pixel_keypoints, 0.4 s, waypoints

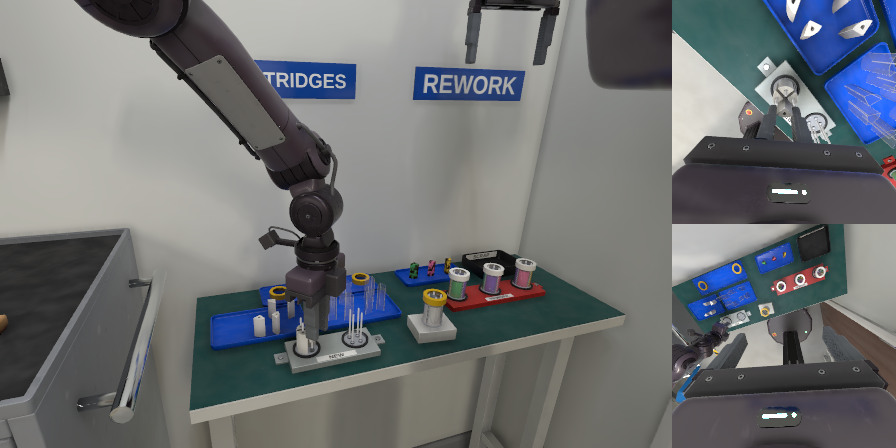R 287 -283 623, -2 94 34, 100 -1 8, 110. L -32 173 617, -2 94 34, 47 -29 83, 20. Base. Camera 439, 2 -94 -34

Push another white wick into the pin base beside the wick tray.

R680134500 L480565506485651502474668509 B500500500
